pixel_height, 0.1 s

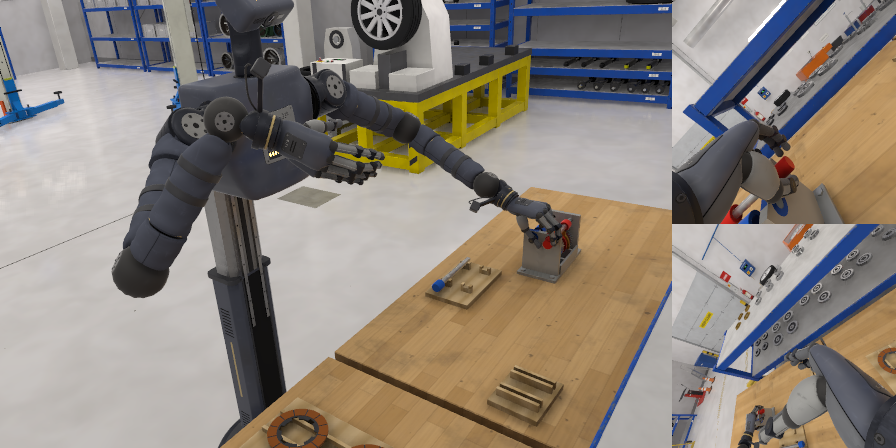R 12 276 943, 75 21 63, 54 37 -76, 96, tips 15 -12 123, 21 106 124, 4 106 125, -13 107 122, -28 104 102. L 498 709 1339, 40 87 -29, -56 49 67, 36, tips 15 -22 124, 24 -74 125, 7 -72 125, -10 -40 62, -22 -40 57. Base. Camera 827, -3 41 91, 100 8 0

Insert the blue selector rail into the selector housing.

R355140552500500500500t500500500 L535239127499500500499t500500500i500502500m500500500r500500502l500499501 B500500500
